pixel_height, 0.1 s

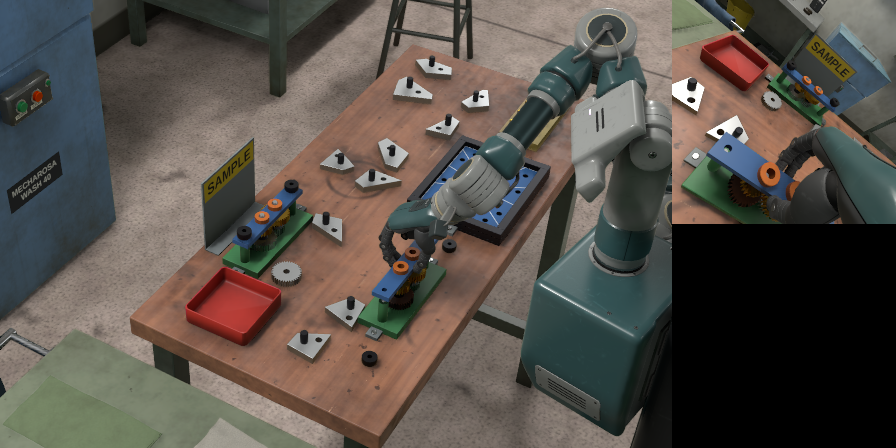R 159 1262 1387, 1 100 -2, -87 2 50, 26, tips 15 27 124, 23 69 125, 7 68 125, -10 41 57, -22 41 51. Base. Camera 1347, 2 65 76, 100 -3 0

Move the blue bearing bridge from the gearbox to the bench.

R404251105500501500485t503525491i499486496m499488495r499500499l500500499 B500500500
